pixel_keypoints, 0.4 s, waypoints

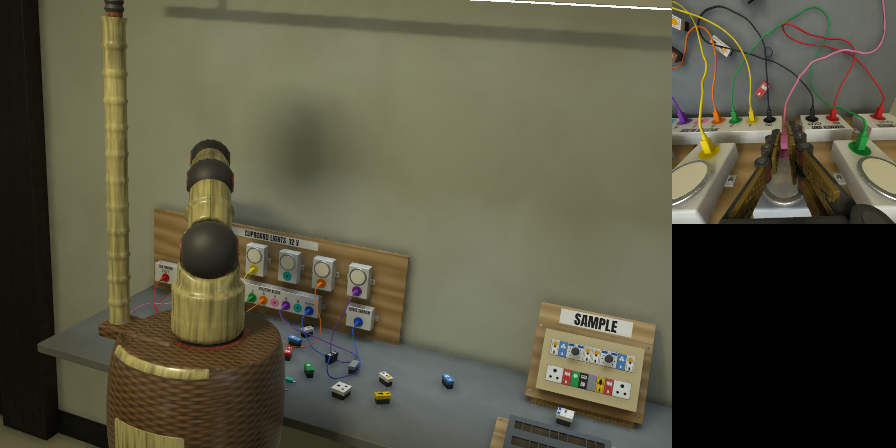R -425 132 2257, 1 88 47, -94 -16 31, 11. Base. Camera 968, 8 -96 -27

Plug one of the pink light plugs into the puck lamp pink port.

R380508505386552506380550505 B500500500
